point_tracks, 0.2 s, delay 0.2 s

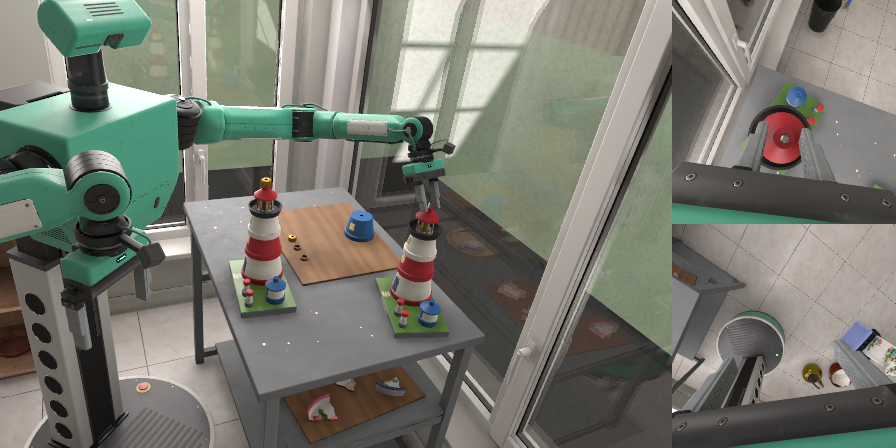R -320 131 749, -11 86 50, -36 43 -83, 110. L 255 -49 1403, 19 98 8, -82 20 -54, 36. Base. Camera 945, 11 -86 -50
0: (104.5, 243.6, 0.689)
1: (143.8, 289.3, 0.803)
2: (79.1, 341.1, 0.695)
10: (421.3, 161.2, 1.392)
11: (421.4, 206.9, 1.388)
12: (436.3, 203.1, 1.418)
base: (0.000, 0.000, 0.000)

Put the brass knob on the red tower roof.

0: (104.4, 243.6, 0.689)
1: (143.7, 289.3, 0.802)
2: (78.9, 341.2, 0.695)
10: (419.2, 146.5, 1.381)
11: (418.9, 192.6, 1.377)
12: (434.1, 189.1, 1.406)
